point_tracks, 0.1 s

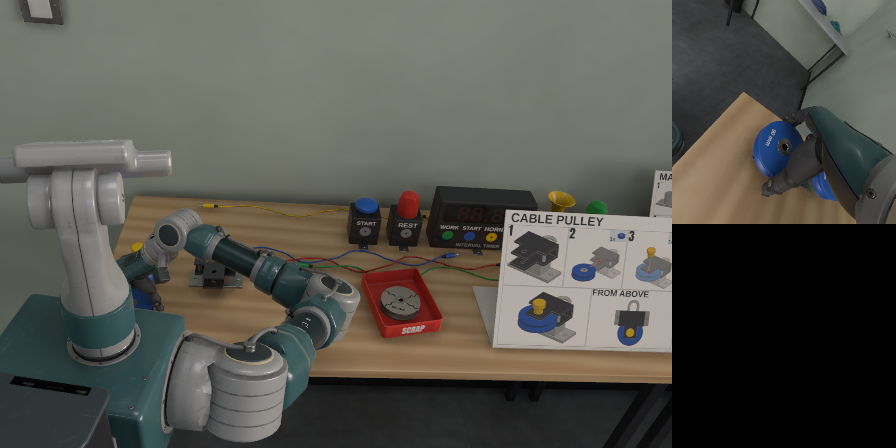R -420 168 1240, -11 78 61, -99 -4 -12, 96, tips 15 -11 123, 24 104 125, 7 105 126, -10 40 66, -21 39 60. Base. Camera 1778, 10 -79 -61
0: (123.5, 261.3, 1.167)
1: (158.8, 305.8, 1.247)
2: (100.3, 304.2, 1.233)
3: (0.015, -0.011, 0.123)
4: (0.024, 0.104, 0.125)
5: (0.007, 0.105, 0.126)
6: (-0.010, 0.040, 0.066)
7: (-0.021, 0.039, 0.060)
base: (0.000, 0.000, 0.000)

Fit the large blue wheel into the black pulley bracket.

0: (123.5, 261.3, 1.167)
1: (154.0, 305.6, 1.246)
2: (105.2, 304.3, 1.234)
3: (0.015, 0.000, 0.124)
4: (0.024, 0.091, 0.125)
5: (0.007, 0.094, 0.125)
